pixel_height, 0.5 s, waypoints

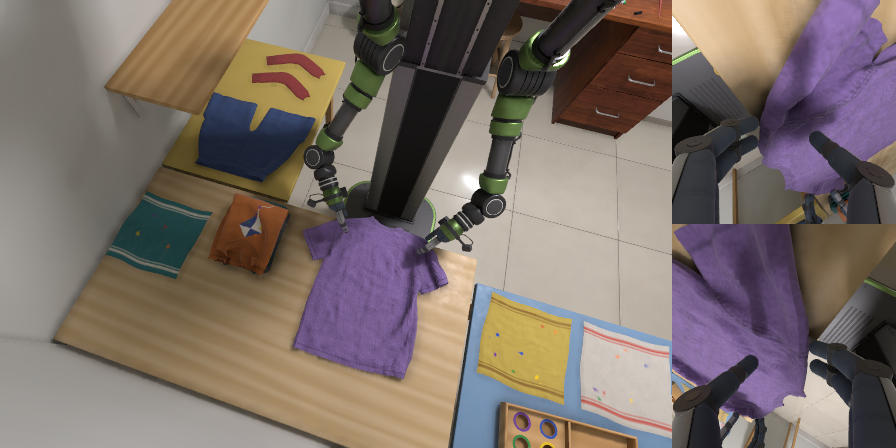R 39 1044 471, 30 90 -33, -16 38 91, 55, tips 0 -37 146, 12 35 147, -12 36 147. L 308 1045 387, -43 90 -10, -65 -38 -65, 55, tips 0 37 146, 12 -35 147, -12 -35 147. Base. Camera 1081, 1 91 40, 100 -1 0

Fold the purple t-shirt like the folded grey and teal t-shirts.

R335213136533469506501t500500500i500500500m500500500 L438242136524531478501t500501500i500499500m500499500 B500500500
